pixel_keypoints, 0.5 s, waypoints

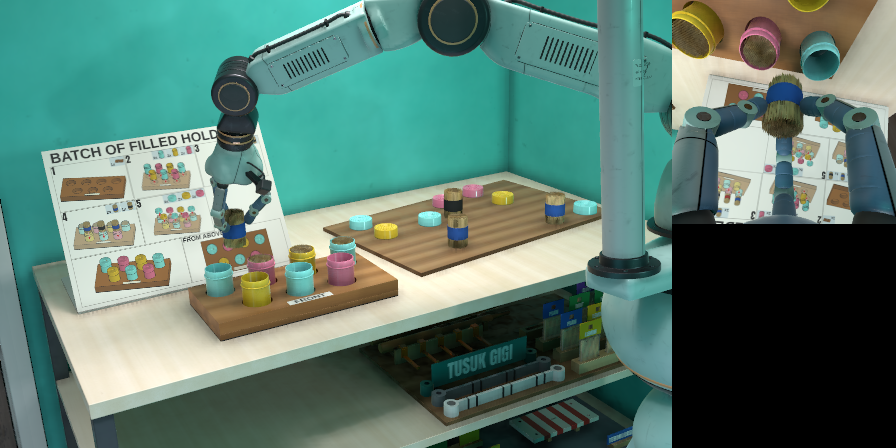R -179 -13 1430, -10 80 59, -99 -1 -16, 37, tips 0 -27 146, 23 13 146, -23 13 146. Base. Camera 602, -5 -94 -33

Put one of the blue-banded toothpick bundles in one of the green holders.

R378419481390508481364507483t500513495i484489492m515491494 B500500500
